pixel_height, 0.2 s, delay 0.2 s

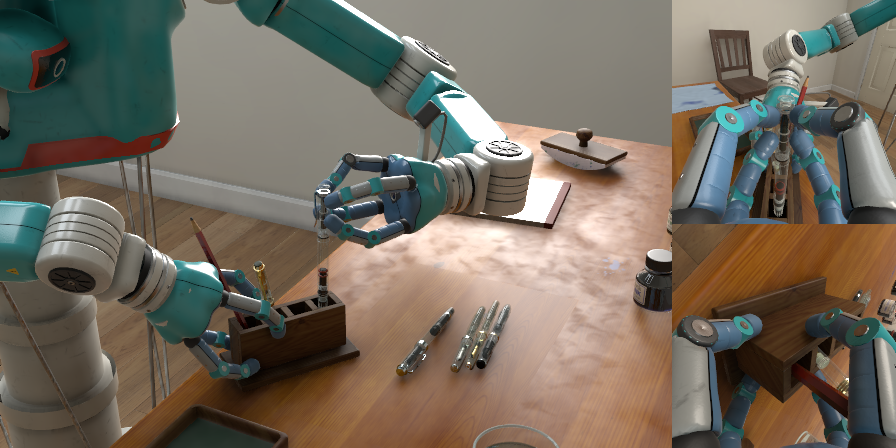R -98 515 797, 65 68 34, 75 -52 -41, 48, tips 0 -31 123, 30 0 122, 0 31 123, -30 0 122. L -15 389 840, -88 -7 -47, -26 -74 62, 17, tips 0 15 122, 13 0 122, 0 -15 122, -15 0 123. Camera 555, -1 44 90, 100 2 0

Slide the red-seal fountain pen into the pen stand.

R252335040500500500485t500510497i483505494m500481494r518505493 L330214156500500500485t500491496i486500493m497514493r520500488
